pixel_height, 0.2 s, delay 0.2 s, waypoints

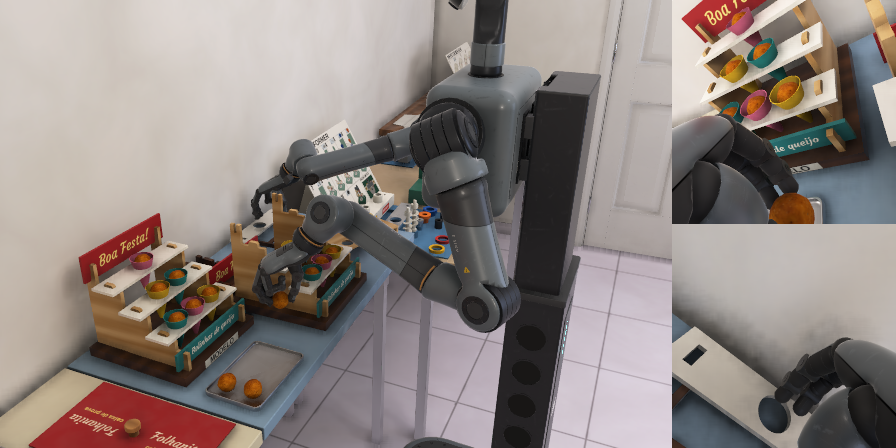R -197 781 1762, 0 100 -1, -92 0 40, 64, tips 17 7 124, 27 86 125, 6 87 125, -13 40 67. L -123 714 1194, 0 100 0, 100 0 5, 28, tips 16 -24 123, 26 -69 125, 6 -69 125, -13 -41 59. Base. Camera 837, 0 42 91, 100 1 0

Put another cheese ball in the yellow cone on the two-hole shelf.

R270215056500500500499t500500500i500500500m500499500r500500500 L281257174500504499486t501493499i500504499m500503500r500500500
